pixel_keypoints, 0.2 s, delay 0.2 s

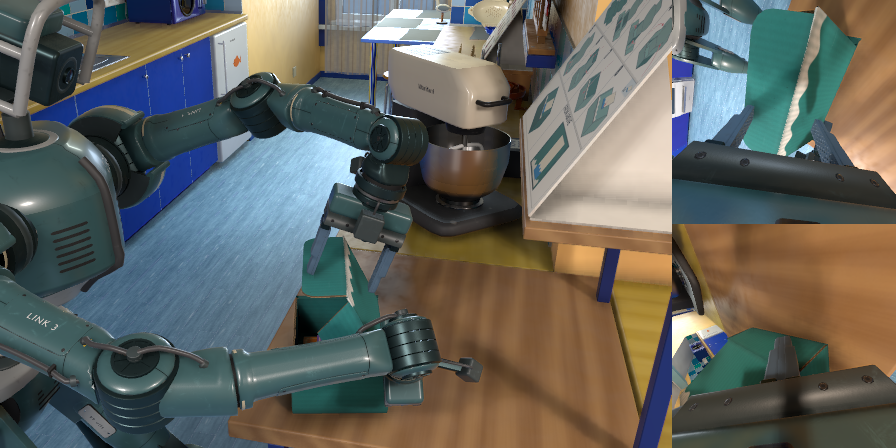R 85 211 987, 0 34 94, 3 94 -33, 0. L 11 70 971, -33 85 40, 94 30 16, 81. Base. Camera 658, 1 -91 -42

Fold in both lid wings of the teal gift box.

R565698500557705501558730499 L516488512525611511455584513 B500500500
